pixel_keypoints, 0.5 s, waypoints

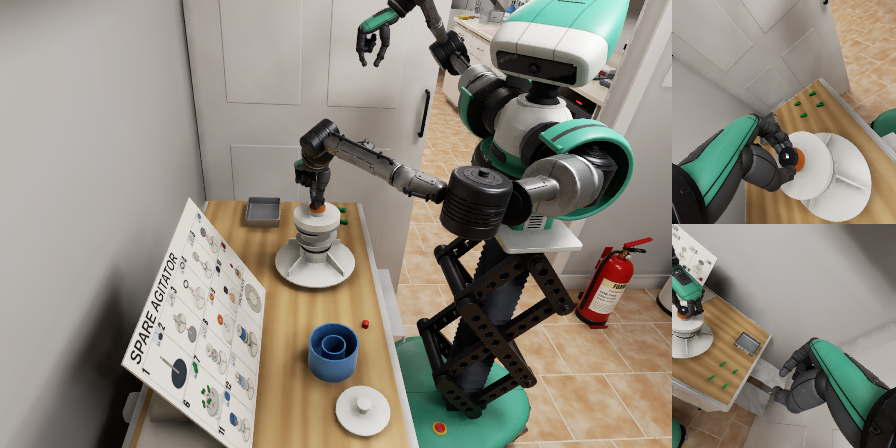R 93 -440 1181, -6 83 56, -99 -1 -10, 7, tips 15 31 124, 15 62 125, 6 44 75, -10 40 66, -21 39 59. L -44 -61 1047, -7 84 54, 14 54 -83, 22, tips 14 -27 124, 24 -65 126, 6 -64 124, -10 -41 60, -21 -40 54. Base. Camera 751, 6 -83 -56

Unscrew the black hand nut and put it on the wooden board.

R538184500539257501526257500t500500500i500501500m500500500r500500500l500500499 L483390498485462511476456488t505476492i497515495m500509497r500499496l500499497 B500500500
